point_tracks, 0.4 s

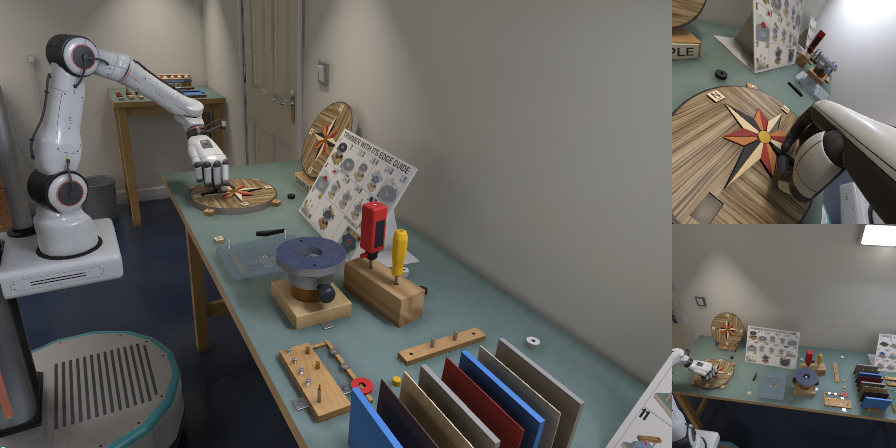R -395 -104 1624, 1 94 35, 59 28 -76, 1, tips 24 49 155, 26 80 157, 9 62 95, -14 58 85, -30 58 76. Base. Camera 1434, 4 -91 -41
0: (213.7, 156.7, 1.582)
1: (216.0, 191.2, 1.632)
2: (218.5, 192.6, 1.616)
3: (0.024, 0.049, 0.155)
4: (0.026, 0.080, 0.157)
5: (0.009, 0.062, 0.095)
6: (-0.014, 0.058, 0.085)
7: (-0.030, 0.058, 0.076)
base: (0.000, 0.000, 0.000)

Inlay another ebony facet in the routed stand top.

0: (212.2, 149.6, 1.579)
1: (214.6, 184.4, 1.629)
2: (217.0, 185.7, 1.614)
3: (0.025, 0.054, 0.153)
4: (0.027, 0.075, 0.155)
5: (0.009, 0.064, 0.090)
6: (-0.014, 0.059, 0.080)
7: (-0.030, 0.059, 0.073)
